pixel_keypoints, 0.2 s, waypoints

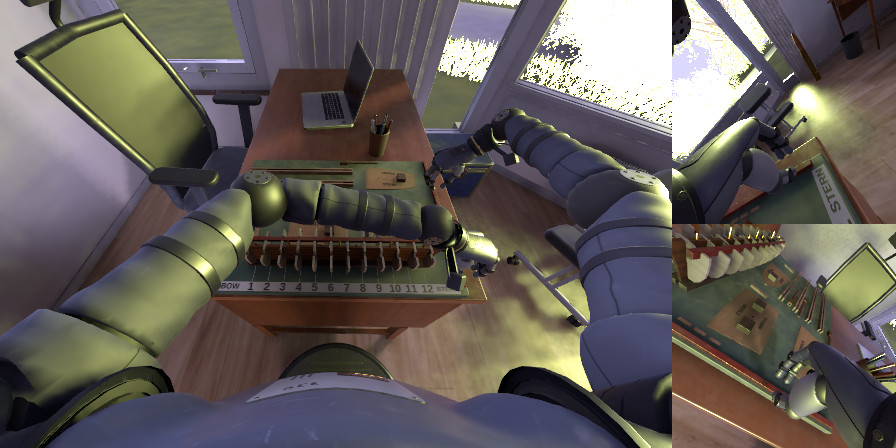R 322 -123 706, 0 58 82, -100 -1 1, 18, tips 15 31 124, 24 64 125, 6 63 125, -10 40 66, -21 39 59. L 319 112 539, 21 57 80, -98 11 18, 18, tips 15 -30 125, 24 -63 125, 6 -63 125, -10 -40 66, -22 -38 59. Base. Head 0 54. Camera 568, 0 -58 -82

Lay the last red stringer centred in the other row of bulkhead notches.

R616393500605441500596441500t500500500i500500500m500499500r500500500l500500499 L646532500624569499637567501t500500500r500500500l500500500 B500500500
